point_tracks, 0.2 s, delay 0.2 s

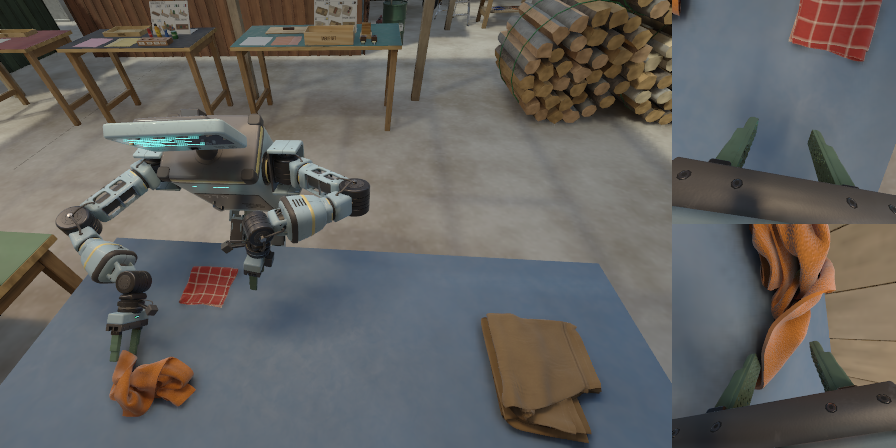R -624 382 900, -5 99 -15, -8 -15 -99, 61. L -243 164 944, -18 73 65, 10 -65 76, 61. Base. Camera 1736, -4 -69 -72
0: (129.1, 310.7, 0.918)
1: (133.2, 349.2, 0.940)
2: (112.2, 356.5, 0.860)
10: (256.9, 249.8, 0.865)
11: (260.1, 266.3, 0.974)
12: (252.3, 286.7, 0.913)
base: (0.000, 0.000, 0.000)

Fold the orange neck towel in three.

0: (130.8, 310.6, 0.925)
1: (132.6, 349.7, 0.937)
2: (116.9, 355.1, 0.877)
10: (256.8, 249.8, 0.865)
11: (260.0, 266.2, 0.974)
12: (252.2, 286.7, 0.913)
